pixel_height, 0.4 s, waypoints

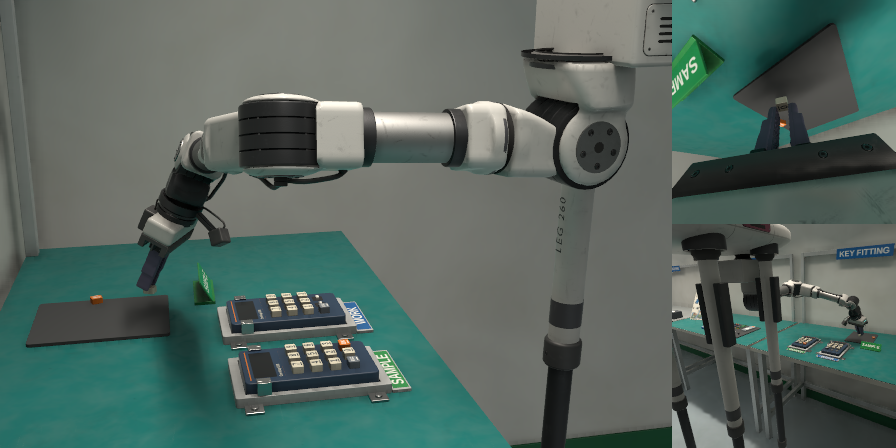R -301 446 1264, -43 90 9, -20 0 -98, 14. Base. Camera 508, 0 27 96, 100 0 0

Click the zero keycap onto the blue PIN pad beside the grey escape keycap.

R206257100500549500487 B500500500
